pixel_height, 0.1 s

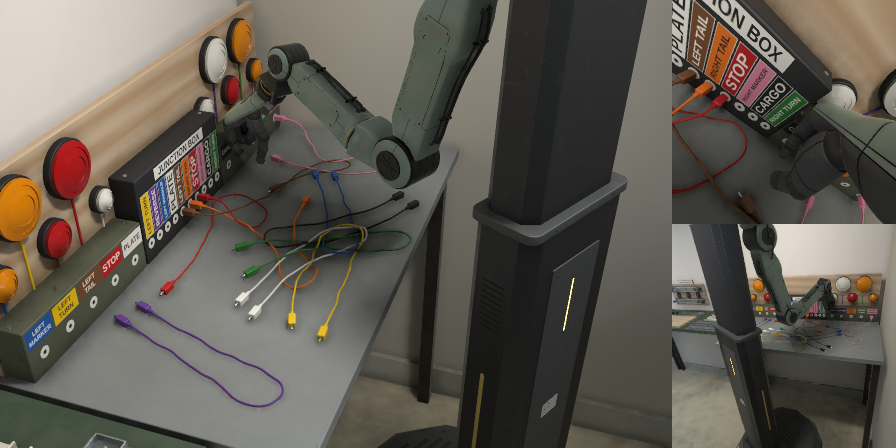R -200 798 1549, 10 99 7, -92 7 39, 10, tips 19 35 149, 21 77 150, 8 52 89, -13 49 80. Base. Camera 880, -1 54 84, 100 1 0

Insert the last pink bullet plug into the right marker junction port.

R253153080506485499499t500500500i500500500m500500500r500500500 B500500500
